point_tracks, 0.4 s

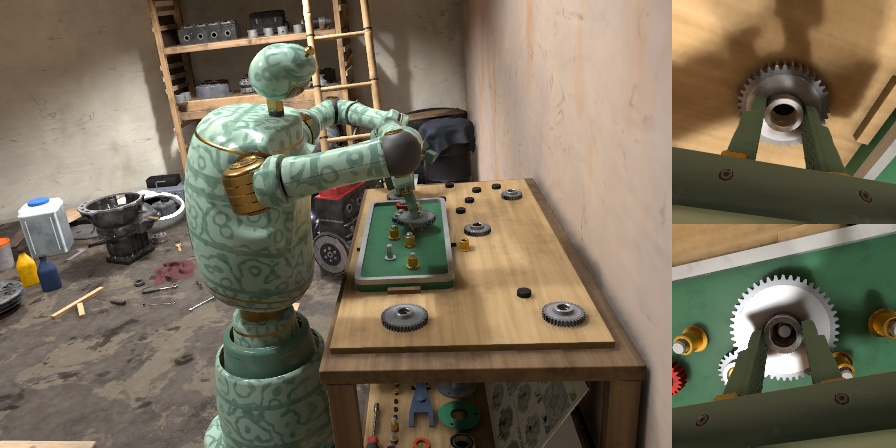R 201 -33 1488, 34 88 32, -10 37 -92, 33. L 198 -102 1791, 11 93 36, -3 37 -93, 33. Base. Camera 617, -11 -93 -36
0: (399.1, 167.5, 1.449)
1: (413.0, 206.7, 1.512)
2: (413.6, 214.1, 1.463)
10: (396.1, 152.4, 1.748)
11: (399.6, 192.8, 1.766)
12: (398.5, 187.4, 1.816)
base: (0.000, 0.000, 0.000)

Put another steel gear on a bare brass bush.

0: (400.0, 172.8, 1.454)
1: (413.5, 210.8, 1.524)
2: (414.3, 220.4, 1.461)
10: (395.2, 144.3, 1.738)
11: (398.8, 184.5, 1.761)
12: (397.8, 180.3, 1.801)
base: (0.000, 0.000, -0.001)
